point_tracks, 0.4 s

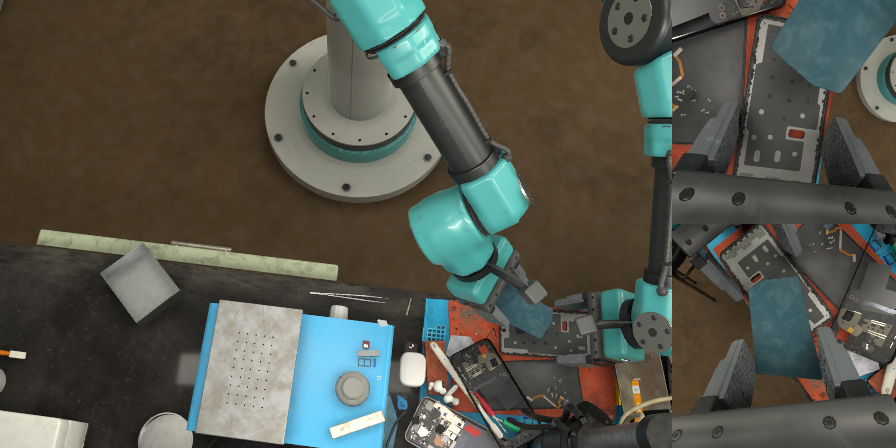R 246 108 1016, 55 56 62, -52 81 -27, 56. L 351 163 1052, -60 23 77, 7 -94 34, 74. Camera 1838, 0 -33 -94
0: (468.2, 253.0, 0.942)
1: (515.7, 275.5, 1.026)
2: (492.1, 319.4, 1.005)
10: (643.4, 321.5, 0.960)
11: (567.3, 301.0, 1.068)
12: (570.2, 363.1, 1.036)

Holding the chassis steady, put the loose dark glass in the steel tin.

0: (431.9, 234.9, 0.878)
1: (480.0, 260.6, 0.968)
2: (453.7, 303.8, 0.950)
10: (643.4, 321.6, 0.960)
11: (567.4, 302.0, 1.067)
12: (570.1, 362.0, 1.036)
